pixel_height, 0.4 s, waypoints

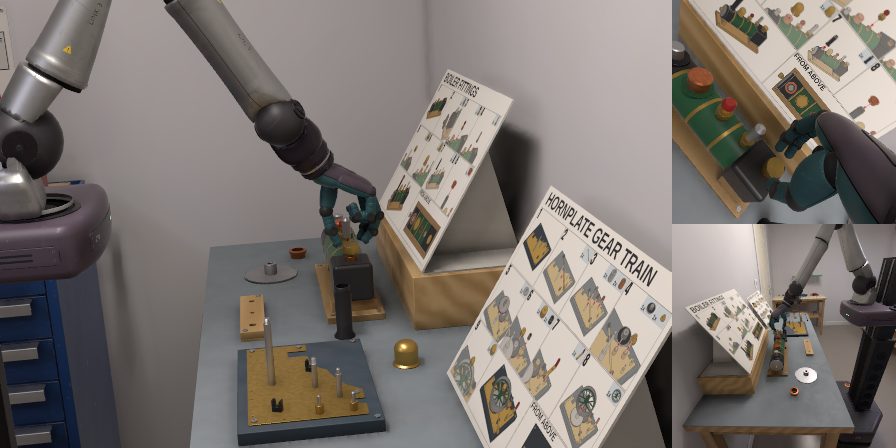R -4 448 1495, 0 100 -1, 90 0 43, 32, tips 15 23 124, 23 71 125, 6 70 125, -10 40 66, -22 39 59. Base. Camera 584, -2 27 96, 100 6 0

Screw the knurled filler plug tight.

R349243123501444501494t500504500i500495500m500495500r500500500l501500500 B500500499
